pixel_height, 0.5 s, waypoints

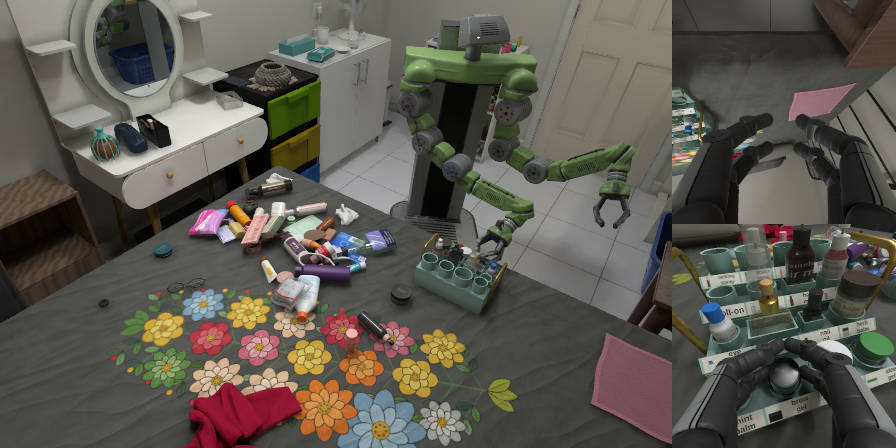R 587 1111 1234, -68 50 -54, -62 0 78, 0, tips 18 -6 146, 18 7 146, -18 25 147, -18 -24 147. L 982 911 1202, -21 71 -67, 83 -24 -51, 24, tips 18 20 147, 18 -20 147, -18 -20 147, -18 20 147. Base. Camera 1163, 2 62 79, 100 -3 0

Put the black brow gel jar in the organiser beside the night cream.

R480256052500501501541t500477501i500522501m500504500r500494500 L608222252500500500501t500500500i500500500m500500500r500500500 B500500500
